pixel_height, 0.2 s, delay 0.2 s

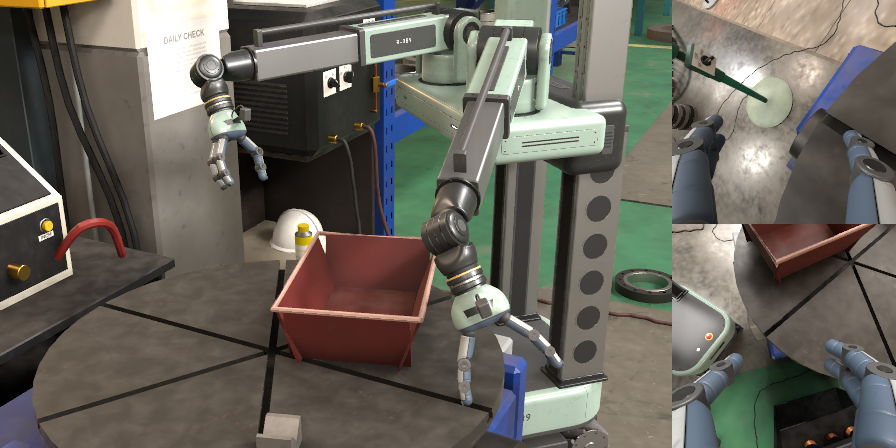R -208 554 1731, 32 86 -40, -64 -12 -76, 90, tips 0 -54 145, 12 53 147, -12 53 147. L 255 700 1144, 38 82 -43, -92 38 -8, 126, tips 0 76 145, 12 -74 147, -12 -74 147. Camera 739, -1 36 93, 100 2 0

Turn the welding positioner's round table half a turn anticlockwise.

R243176185500500500501t500500500i500501500m500501500 L510377032502500496500t500501500
